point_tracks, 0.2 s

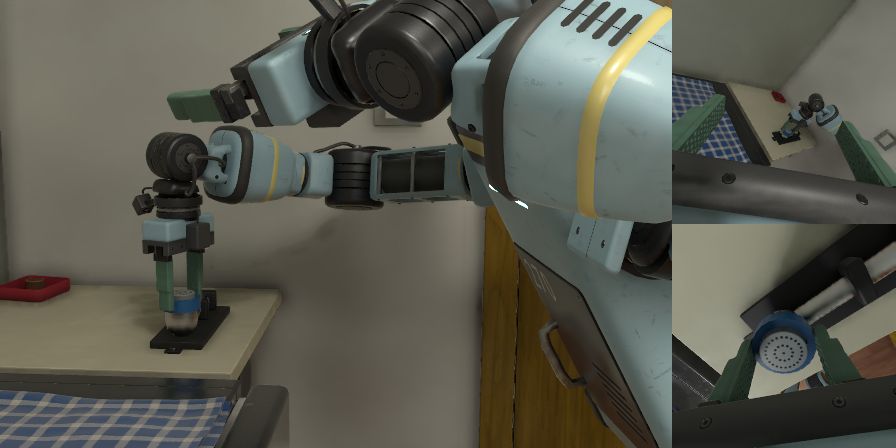R -228 109 1366, 0 99 15, 47 -13 87, 56. L -75 -121 738, -64 -6 77, 68 -52 52, 110. Base. Camera 1248, 0 -99 -16
0: (177.7, 216.1, 1.347)
1: (163.7, 302.1, 1.332)
2: (195.4, 291.6, 1.399)
10: (336.9, 59.1, 0.646)
11: (297.6, 37.2, 0.773)
12: (178.0, 107.5, 0.704)
base: (0.000, 0.000, 0.000)

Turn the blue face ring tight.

0: (177.4, 216.3, 1.344)
1: (161.7, 299.6, 1.349)
2: (197.8, 293.8, 1.381)
10: (337.0, 59.3, 0.646)
11: (297.6, 37.3, 0.772)
12: (177.9, 107.7, 0.704)
